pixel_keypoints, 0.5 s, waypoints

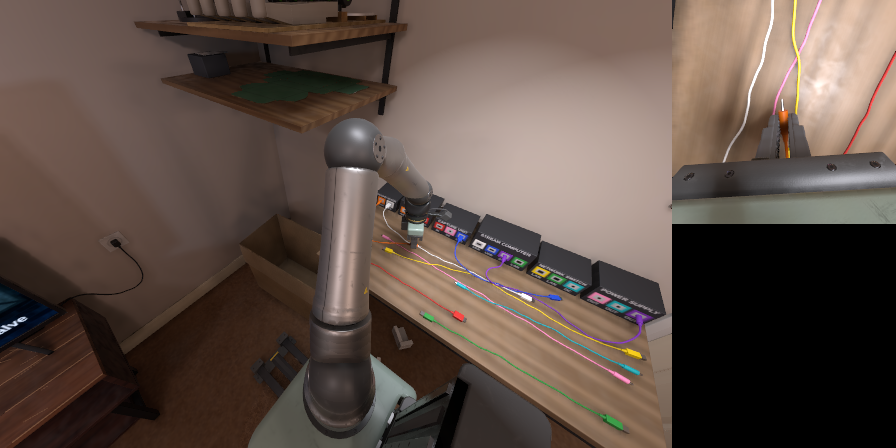R 280 70 807, 16 74 65, -27 67 -69, 10. Base. Camera 684, 0 -71 -70

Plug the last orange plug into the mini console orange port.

R569466577565497577569501588 B500500500
